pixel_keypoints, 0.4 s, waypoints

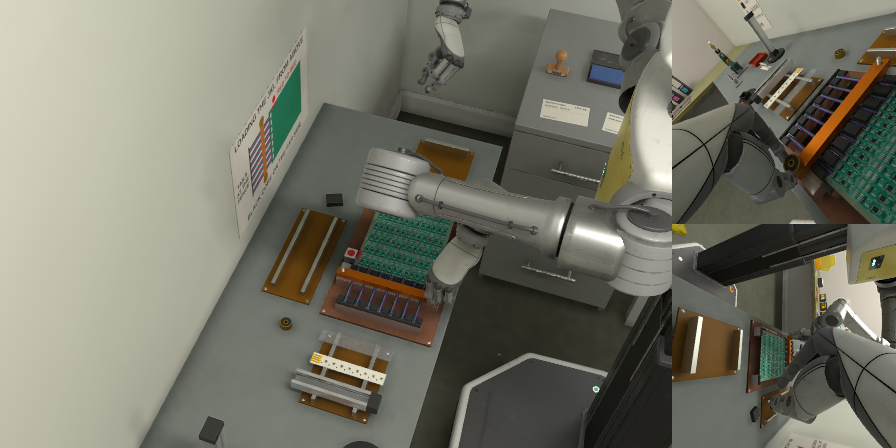R 210 -325 1901, -59 69 41, 43 70 -57, 3, tips 16 37 135, 17 65 136, 7 47 80, -11 43 71. L 213 147 1699, -1 64 77, 63 -60 50, 5, tips 16 -36 133, 17 -66 135, 7 -48 68, -11 -47 60. Base. Camera 1465, 1 -64 -77

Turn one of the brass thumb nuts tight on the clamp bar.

R622228501586283502592294500t500500500i500500500m500500499r500500499 L605549502602594503594608501t500501500i500499500m500500500r500500500 B500500500
